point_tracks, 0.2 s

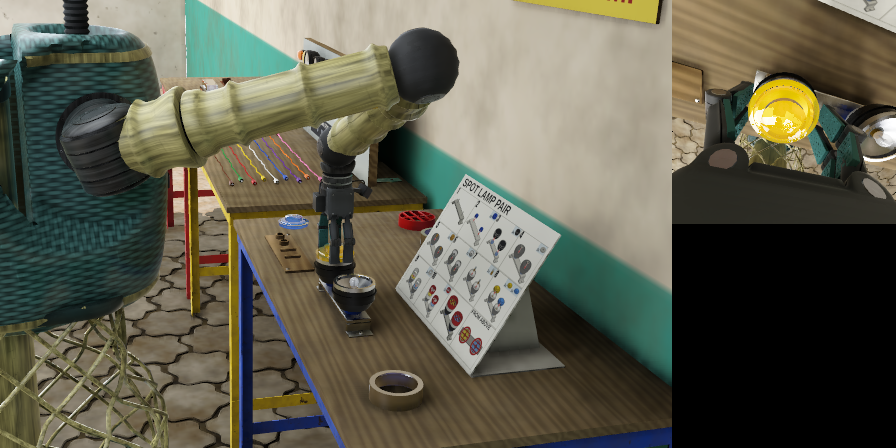R -2 57 1901, -3 95 32, 27 31 -91, 82. Base. Camera 751, 3 -95 -31
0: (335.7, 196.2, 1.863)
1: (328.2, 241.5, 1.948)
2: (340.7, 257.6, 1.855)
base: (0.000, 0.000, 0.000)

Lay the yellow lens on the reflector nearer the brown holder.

0: (335.6, 196.4, 1.862)
1: (327.7, 240.7, 1.952)
2: (341.5, 258.7, 1.850)
